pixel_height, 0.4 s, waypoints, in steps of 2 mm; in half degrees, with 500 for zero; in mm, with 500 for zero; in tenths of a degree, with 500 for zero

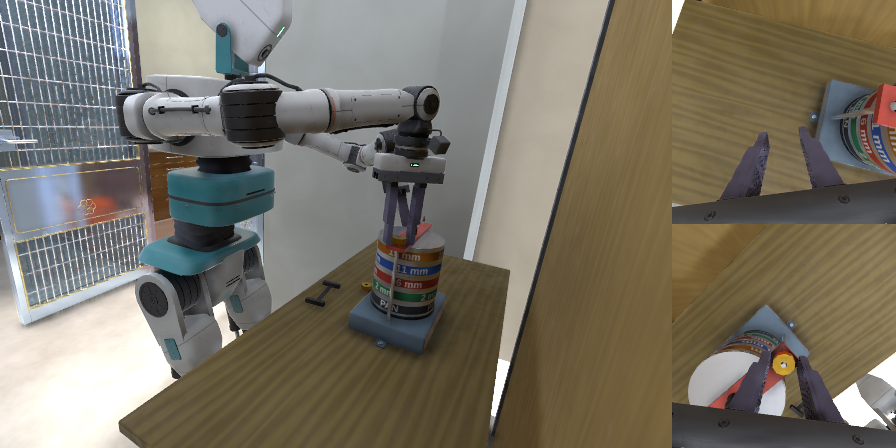R 146 224 655, 0 100 0, -98 0 -19, 38. L 231 296 936, 30 95 -10, -12 -7 -99, 42. Base. Camera 1224, 2 30 95, 100 -7 0

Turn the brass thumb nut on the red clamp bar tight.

R398237500500400500500 L382253430502477522500 B500500500
